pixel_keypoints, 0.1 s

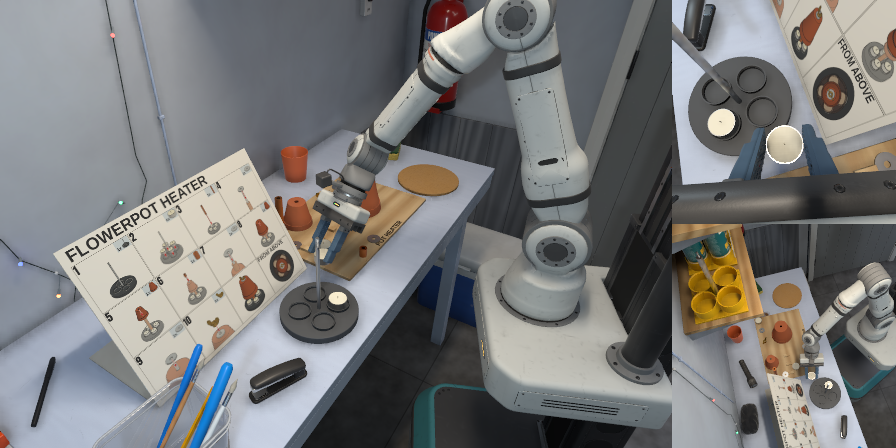R -30 59 989, -42 90 13, -70 -41 59, 37. Camera 1500, 0 -82 -57

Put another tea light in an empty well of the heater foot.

R499483483490572480470559469
